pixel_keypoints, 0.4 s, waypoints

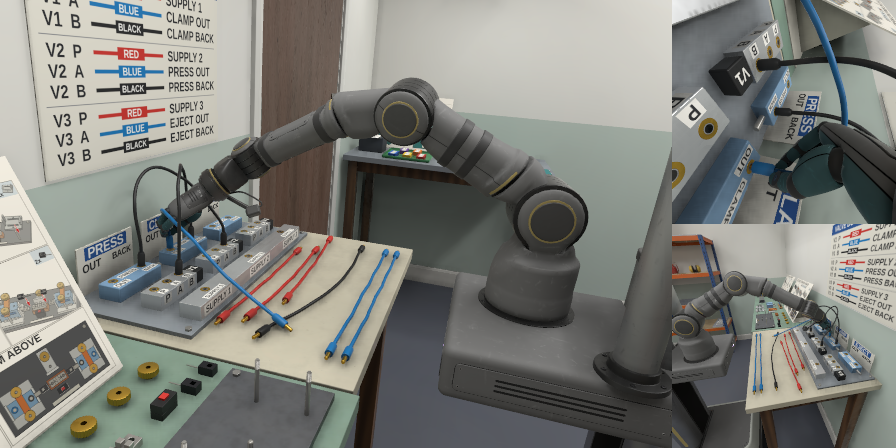R -319 16 946, -56 57 61, -62 21 -76, 0, tips 12 36 104, 13 50 104, 5 36 60. Base. Camera 402, 7 -95 -31

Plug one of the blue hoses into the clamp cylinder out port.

R360463504341516506330520501t502517493i502485494m500500496 B500500500
